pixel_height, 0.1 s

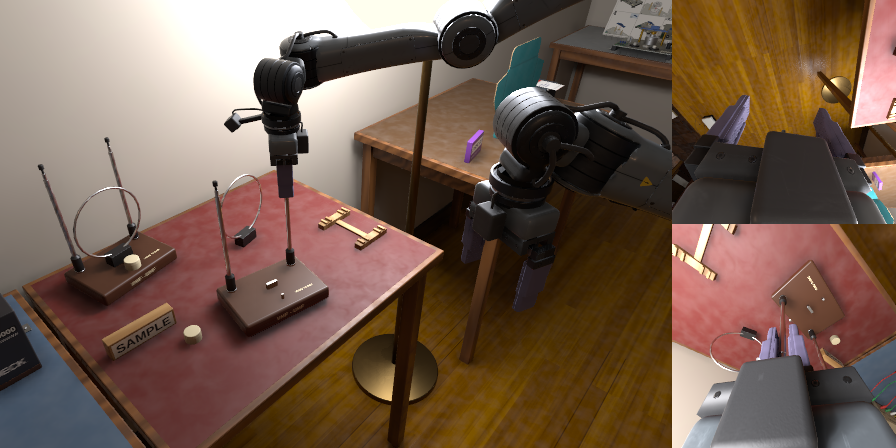R -96 474 815, 0 100 1, 12 1 -99, 16. L 214 418 492, 0 100 0, -42 0 91, 94. Base. Camera 698, 0 56 83, 100 0 0

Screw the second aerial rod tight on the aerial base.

R285187224499479500486 L496274280 B500500500
